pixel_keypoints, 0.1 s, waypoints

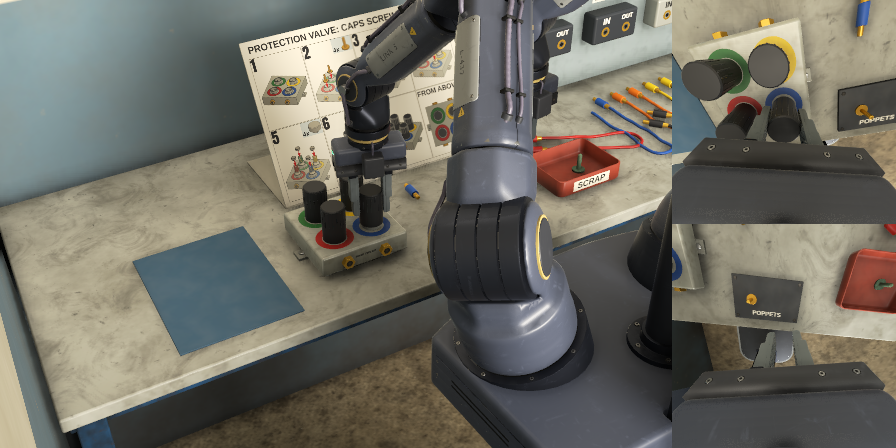R 293 -118 1374, 6 82 57, 79 -38 48, 24. L 56 -31 1398, 6 82 57, 98 -14 11, 38. Base. Camera 860, -5 -82 -57

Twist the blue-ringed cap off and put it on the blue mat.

R685287500 L528340482546436482516443483 B500500500
